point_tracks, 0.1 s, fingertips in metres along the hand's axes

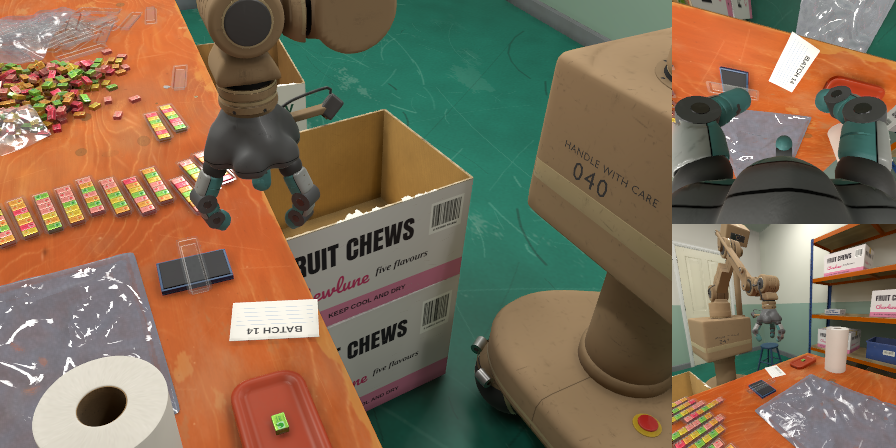R -88 -26 724, 1 80 61, 3 61 -79, 73, tips 0 -48 119, 40 23 119, -40 23 119. Camera 596, -1 -79 -61
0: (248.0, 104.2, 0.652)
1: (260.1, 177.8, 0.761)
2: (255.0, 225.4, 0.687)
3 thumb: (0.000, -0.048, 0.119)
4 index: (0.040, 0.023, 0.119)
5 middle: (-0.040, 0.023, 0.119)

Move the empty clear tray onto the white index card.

0: (219.1, 118.9, 0.693)
1: (237.9, 184.6, 0.806)
2: (223.6, 233.7, 0.728)
3 thumb: (0.000, -0.050, 0.119)
4 index: (0.043, 0.025, 0.119)
5 middle: (-0.043, 0.025, 0.119)
